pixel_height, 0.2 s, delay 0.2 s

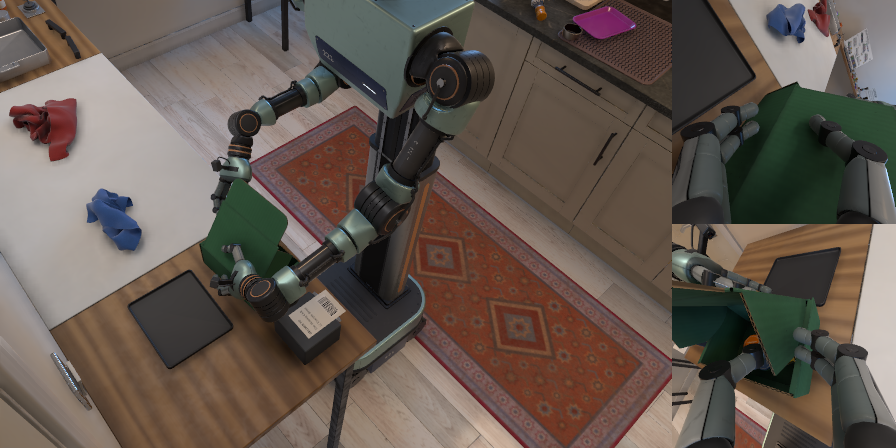R -207 1155 891, -13 61 -78, -83 37 42, 21, tips 0 -20 145, 12 18 146, -12 19 147. L -208 1176 757, -53 50 69, 16 -73 66, 56, tips 0 37 145, 12 -36 147, -12 -36 147. Base. Camera 1281, 4 80 60, 100 -5 0

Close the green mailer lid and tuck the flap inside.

R238194169499498500496t500502500i500498500m500498500 L223264104500500500500t500500501i500500500m500500500 B500500500
